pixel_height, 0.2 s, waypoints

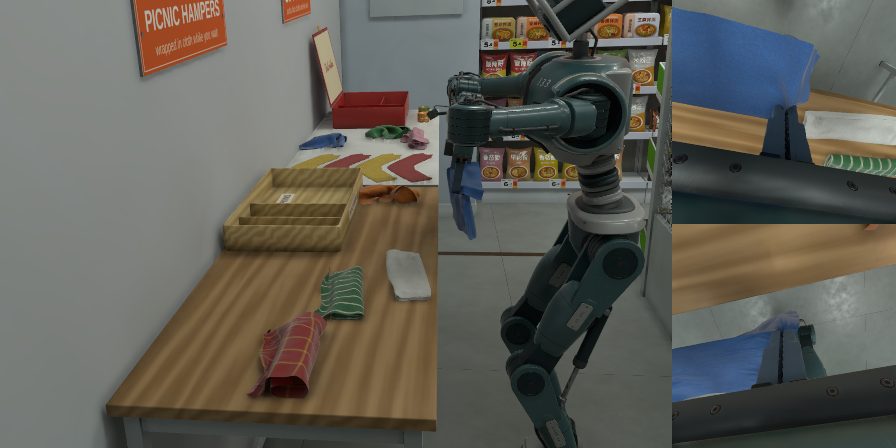R 314 535 1955, -14 99 1, 13 1 99, 2. L 288 537 1765, -14 99 2, -14 0 -99, 2. Base. Camera 706, -1 34 94, 100 4 0

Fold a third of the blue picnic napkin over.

R454167160501501500499 L456188159499500500499 B500500500
